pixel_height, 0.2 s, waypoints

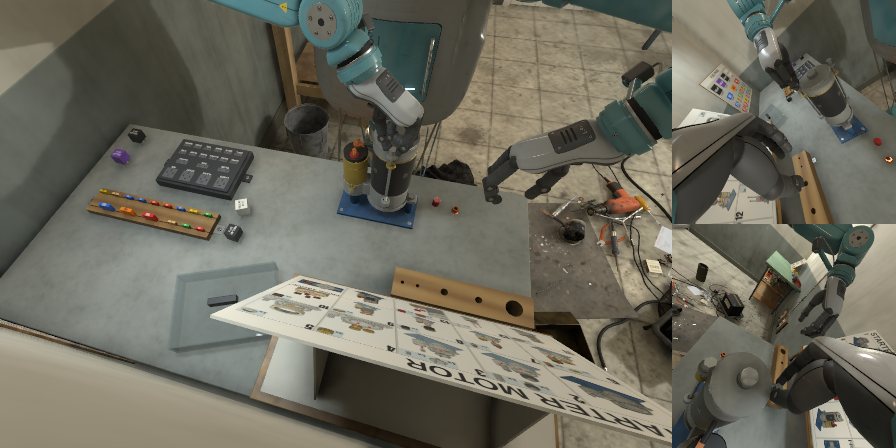R 83 416 405, 1 100 0, 82 -1 -58, 0, tips 15 36 124, 16 59 125, 6 44 67. L 252 406 297, 0 100 0, 100 0 -2, 36, tips 15 -21 124, 24 -72 125, 6 -72 125. Base. Camera 668, -3 85 52, 100 4 0

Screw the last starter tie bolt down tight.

R391146252500543500500t501509497i502489496m500500498 L513191262500500500501t500500500i500500500m500500500 B500500500
